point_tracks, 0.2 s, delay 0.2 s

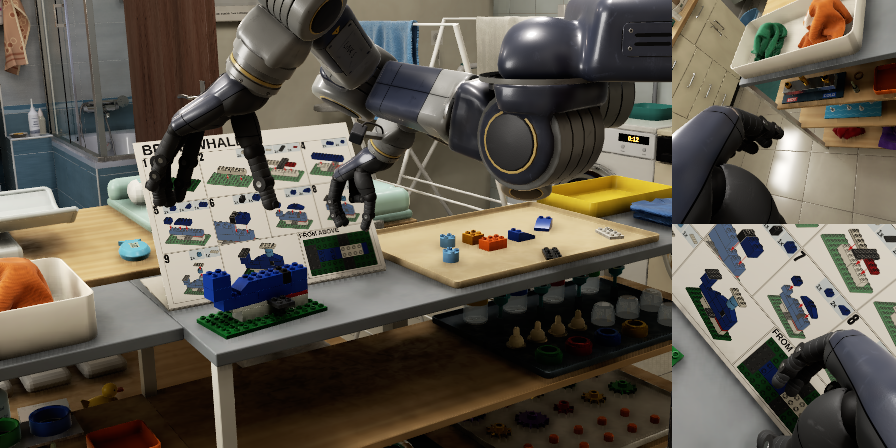R 30 -5 1478, 1 97 23, -73 -15 66, 38, tips 15 21 124, 23 73 125, 7 74 126, -10 40 66, -21 39 59. L -124 -30 912, 3 97 25, 92 7 -39, 96, tips 15 12 123, 21 -106 124, 4 -106 125, -13 -107 122, -28 -104 102. Base. Camera 487, -3 -97 -25
0: (352.3, 152.1, 1.450)
1: (364.9, 222.6, 1.459)
2: (340.2, 217.7, 1.497)
3: (0.015, 0.021, 0.124)
4: (0.023, 0.073, 0.125)
5: (0.007, 0.074, 0.126)
6: (-0.010, 0.040, 0.066)
7: (-0.021, 0.039, 0.059)
10: (212.6, 82.8, 0.883)
11: (267.6, 198.0, 0.890)
12: (174.8, 191.8, 0.935)
13: (0.015, 0.012, 0.123)
14: (0.021, -0.106, 0.124)
15: (0.004, -0.106, 0.125)
16: (-0.013, -0.107, 0.122)
17: (-0.028, -0.104, 0.102)
base: (0.000, 0.000, 0.000)

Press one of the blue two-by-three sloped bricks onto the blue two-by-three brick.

0: (393.3, 149.5, 1.516)
1: (406.0, 216.8, 1.525)
2: (380.4, 212.7, 1.561)
7: (-0.021, 0.040, 0.059)
10: (212.8, 82.4, 0.883)
11: (267.7, 197.6, 0.890)
12: (174.9, 191.4, 0.935)
